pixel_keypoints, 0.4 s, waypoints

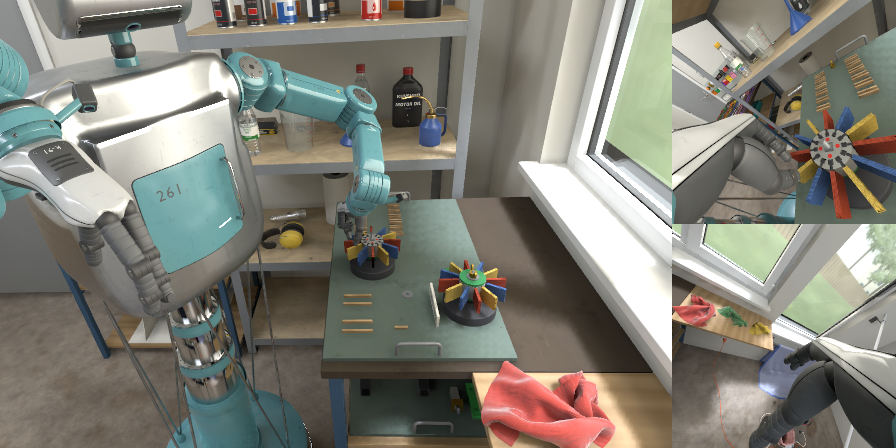R -210 49 428, 6 85 52, 81 26 -52, 96, tips 15 -12 123, 21 106 124, 4 106 125. L 42 35 1116, 4 84 53, 52 44 -74, 6, tips 15 -32 124, 16 -62 125, 7 -43 72. Base. Camera 1541, -6 -85 -52

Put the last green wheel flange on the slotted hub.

R245406501 L513444488517508490512504485t500500500i500501500m500500502 B500500500
